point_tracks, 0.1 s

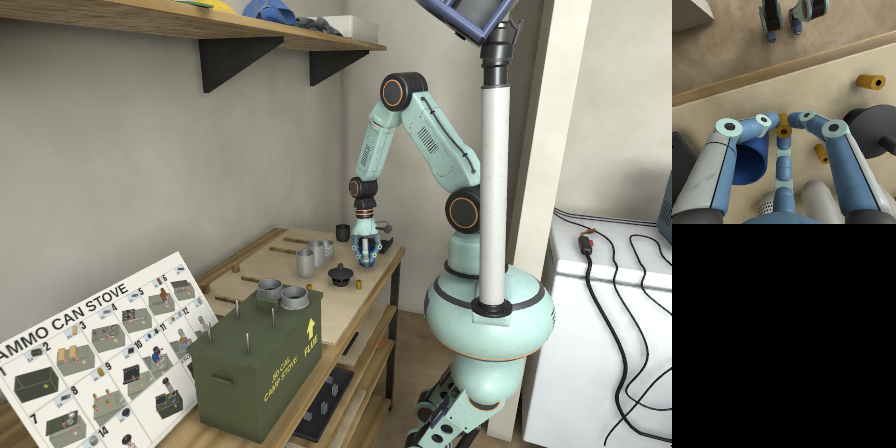R 106 123 1443, 6 98 19, -92 13 -37, 13, tips 0 -15 146, 12 7 146, -13 7 147. Base. Camera 659, 0 -94 -34
0: (364.2, 224.6, 1.420)
1: (370.1, 258.1, 1.449)
2: (361.6, 259.6, 1.437)
3: (0.000, -0.015, 0.146)
4: (0.012, 0.007, 0.146)
5: (-0.013, 0.007, 0.147)
base: (0.000, 0.000, 0.000)

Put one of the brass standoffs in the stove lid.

0: (363.5, 218.1, 1.381)
1: (367.7, 253.0, 1.407)
2: (362.3, 253.9, 1.401)
3: (0.000, -0.008, 0.143)
4: (0.002, 0.001, 0.141)
5: (-0.002, 0.001, 0.141)
